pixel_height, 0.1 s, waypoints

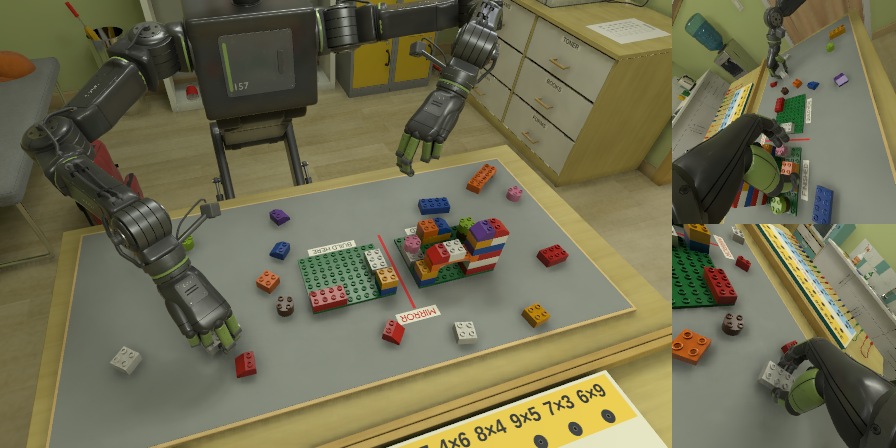R -192 642 372, -1 100 0, 74 1 -67, 25, tips 15 29 124, 24 69 125, 5 69 125, -10 40 62, -21 40 56. L 163 505 670, 0 100 -2, 67 1 74, 49, tips 14 -15 125, 23 -79 125, 6 -79 126, -10 -41 63, -22 -39 58. Base. Camera 673, 1 71 70, 100 -1 0

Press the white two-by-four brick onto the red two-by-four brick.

R223323049500500500485t505537483i497478493m500479492r500500496l500501497 L433127199501469499499i500500500m500500500r500500502l501500501 B500500500
